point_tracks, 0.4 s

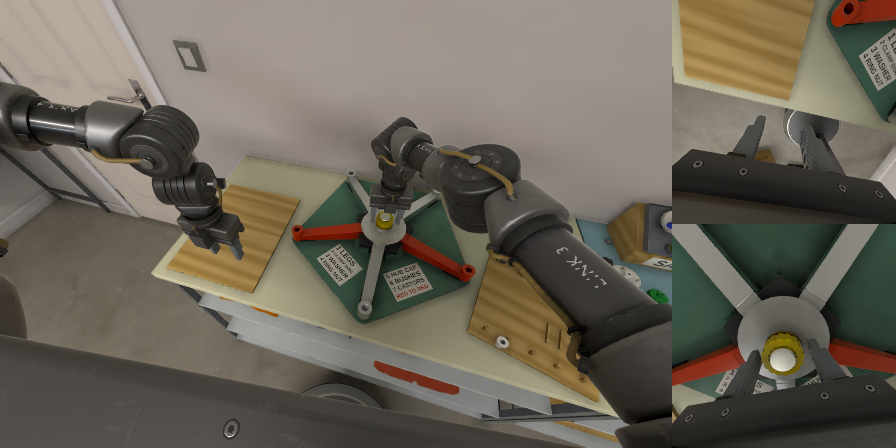R 151 -15 792, 0 61 79, 99 9 -7, 64. L -250 62 596, -1 62 79, 96 22 -16, 51. Base. Head 9 52. Camera 711, 0 -62 -79
0: (391.2, 189.8, 0.697)
1: (370.6, 216.9, 0.795)
2: (398.5, 219.2, 0.789)
10: (205.9, 216.5, 0.502)
11: (239.9, 253.5, 0.591)
12: (212.4, 246.3, 0.602)
base: (0.000, 0.000, 0.000)
head: (0.161, 0.907)

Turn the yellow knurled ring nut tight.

0: (391.1, 189.0, 0.694)
1: (372.4, 222.2, 0.778)
2: (396.1, 212.8, 0.800)
10: (205.7, 216.7, 0.502)
11: (239.8, 253.7, 0.591)
12: (212.2, 246.4, 0.602)
